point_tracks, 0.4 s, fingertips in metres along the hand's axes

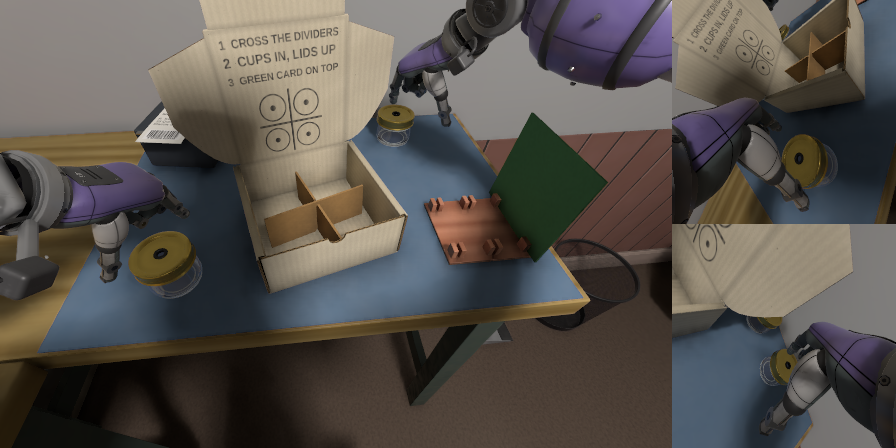R 151 -212 557, 20 49 85, -70 -53 47, 70, tips 15 -11 123, 15 104 124, 6 43 75, -10 40 66. L -236 19 384, -23 55 81, -48 66 -58, 68, tips 15 10 124, 16 -102 125, 6 -43 75, -10 -40 66. Base. Camera 397, 0 -67 -75
0: (420.0, 42.6, 0.456)
1: (438.5, 116.6, 0.536)
2: (397.8, 99.5, 0.579)
3 thumb: (0.015, -0.011, 0.123)
4 index: (0.015, 0.104, 0.124)
5 middle: (0.006, 0.043, 0.075)
6 ring: (-0.010, 0.040, 0.066)
10: (114.0, 173.6, 0.287)
11: (117.0, 263.7, 0.358)
12: (175.4, 215.4, 0.409)
13 thumb: (0.015, 0.010, 0.124)
14 index: (0.016, -0.102, 0.125)
15 middle: (0.006, -0.043, 0.075)
16 ring: (-0.010, -0.040, 0.066)
base: (0.000, 0.000, 0.000)

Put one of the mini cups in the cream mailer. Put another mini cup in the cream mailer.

0: (394.1, 38.4, 0.518)
1: (418.0, 100.6, 0.602)
2: (381.8, 86.9, 0.643)
10: (113.8, 173.6, 0.287)
11: (117.1, 263.7, 0.358)
12: (175.4, 215.5, 0.409)
14 index: (0.016, -0.104, 0.125)
15 middle: (0.006, -0.044, 0.075)
